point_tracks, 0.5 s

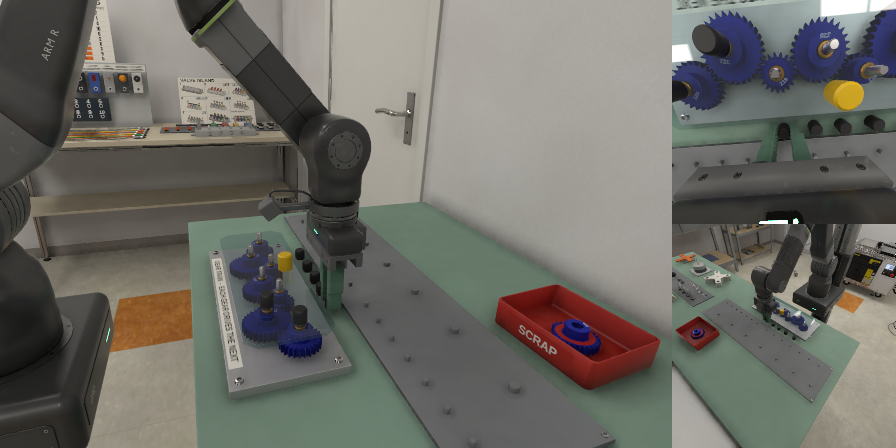R -7 108 605, -3 93 35, -33 -34 88, 17. Base. Camera 323, 3 -93 -35
0: (332.2, 220.0, 0.562)
1: (334.1, 302.2, 0.588)
2: (326.1, 289.7, 0.621)
base: (0.000, 0.000, 0.000)

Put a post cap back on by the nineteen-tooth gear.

0: (308.1, 169.9, 0.525)
1: (309.7, 257.3, 0.559)
2: (305.8, 251.4, 0.577)
